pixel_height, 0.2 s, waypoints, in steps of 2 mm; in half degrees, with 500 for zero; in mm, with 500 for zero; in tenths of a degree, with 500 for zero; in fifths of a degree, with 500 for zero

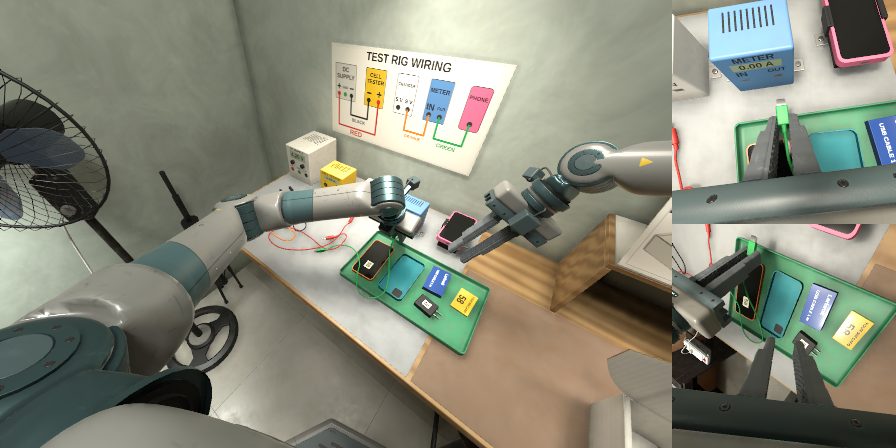R 281 431 357, -50 86 5, 77 47 -43, 25. L 189 540 509, 32 87 37, 77 -1 -63, 15. Base. Head 23 44. Camera 1449, 0 69 72, 100 0 0

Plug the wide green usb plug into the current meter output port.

R459251509499500501500 L400234449500500500485 B500499500 E504500
